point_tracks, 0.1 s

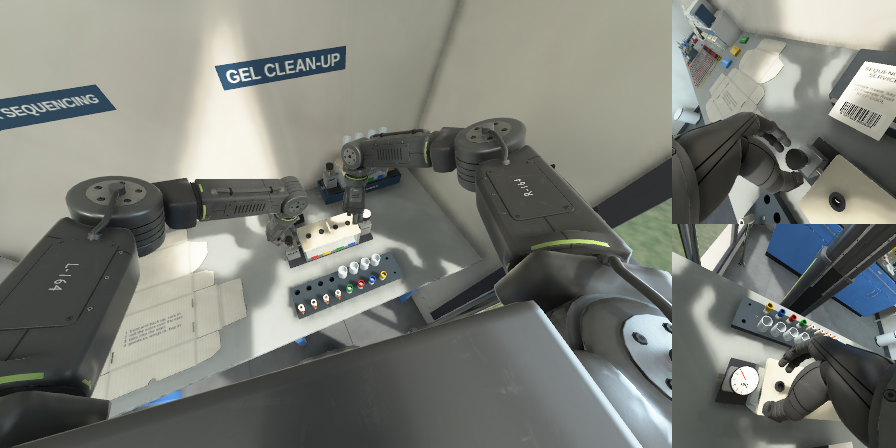R 67 -42 721, 1 27 96, -5 96 -27, 48, tips 13 9 104, 20 70 106, 6 70 105, -9 33 56, -18 32 50. L -151 38 692, 27 50 82, 95 -29 -14, 36, tips 13 -15 105, 20 -63 105, 6 -64 105, -8 -34 55, -18 -33 50. Base. Head -14 56. Camera 1532, 0 -56 -83
0: (359.2, 195.6, 0.606)
1: (356.1, 200.1, 0.730)
2: (355.5, 220.1, 0.712)
3: (0.013, 0.009, 0.104)
4: (0.020, 0.070, 0.106)
5: (0.006, 0.070, 0.105)
6: (-0.009, 0.033, 0.056)
7: (-0.018, 0.032, 0.050)
10: (265.5, 214.9, 0.593)
11: (294.3, 232.8, 0.688)
12: (277.7, 237.9, 0.695)
13: (0.013, -0.015, 0.105)
14: (0.020, -0.063, 0.105)
15: (0.006, -0.064, 0.105)
16: (-0.008, -0.034, 0.055)
17: (-0.018, -0.033, 0.050)
base: (0.000, 0.000, 0.000)
head: (-0.244, 0.978)

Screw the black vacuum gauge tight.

0: (372.1, 192.7, 0.620)
1: (361.1, 199.5, 0.744)
2: (366.8, 218.5, 0.724)
6: (-0.009, 0.033, 0.055)
10: (265.5, 214.9, 0.593)
11: (294.3, 232.8, 0.688)
12: (277.8, 237.9, 0.695)
13: (0.013, -0.016, 0.105)
14: (0.020, -0.062, 0.105)
15: (0.006, -0.063, 0.105)
17: (-0.017, -0.033, 0.050)
